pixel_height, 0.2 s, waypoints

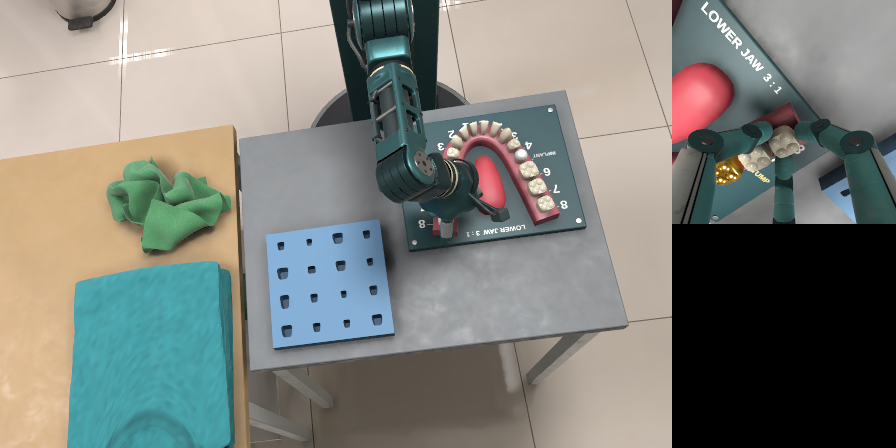R 60 1054 421, 1 100 -2, -90 0 -43, 26, tips 0 -22 152, 18 10 152, -19 11 152. Base. Camera 1110, -12 92 37, 99 12 0

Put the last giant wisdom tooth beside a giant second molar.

R445216055500500500506t500496500i502501500m497502500 B500500500
